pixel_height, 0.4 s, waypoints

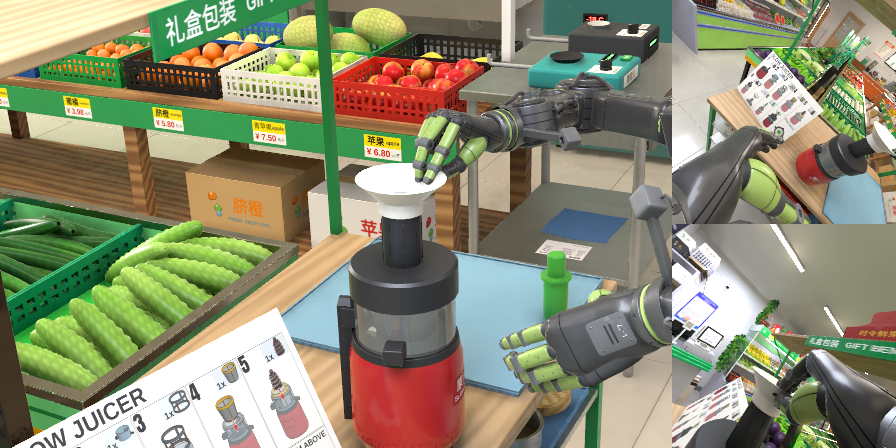R 92 519 1341, -64 54 -54, -44 -84 -31, 0, tips 15 40 124, 24 50 126, 6 50 125, -10 43 56, -22 42 51. L 202 558 992, -8 45 89, 91 -32 24, 96, tips 15 12 123, 21 -106 124, 4 -106 125, -13 -107 122, -28 -104 102. Base. Camera 905, -2 40 92, 100 6 0

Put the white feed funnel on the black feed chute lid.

R428174386500500500500t500495500i500506501m500504500r501499500l500500500 L559323346500500500500t500500500i500500500m500500500 B500500500
